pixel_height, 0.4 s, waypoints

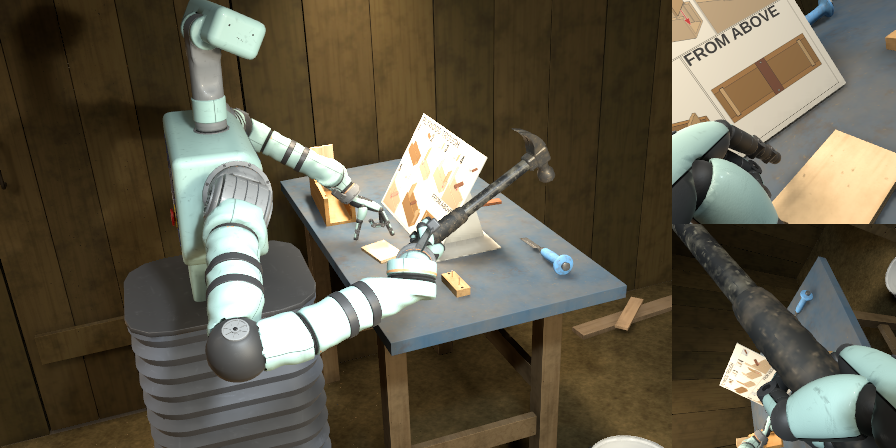R 92 593 1253, -27 -32 91, 64 65 41, 0, tips 33 56 80, 18 29 62, -2 29 60. L 28 933 1912, 4 94 -35, -99 -2 -15, 61, tips 13 11 103, 13 -89 104, 5 -37 62. Base. Camera 973, -3 42 91, 100 8 0

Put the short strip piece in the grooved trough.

R414221381500500496500t497507496i500498491m499502491 L373234039477460490499t500500500i500499500m500500500 B500500500
